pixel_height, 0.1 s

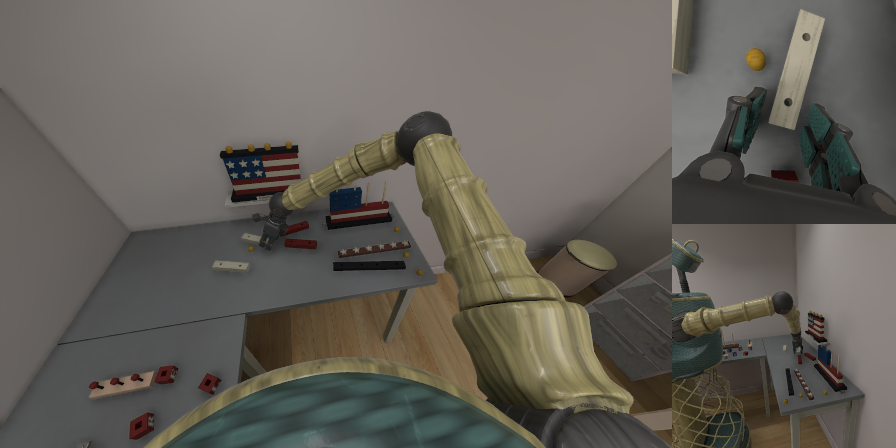R -278 695 628, -40 91 11, 27 0 96, 52. Base. Head -12 44. Camera 726, 0 69 72, 100 0 0

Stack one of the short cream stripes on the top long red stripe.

R268239031500500500463 B500500500
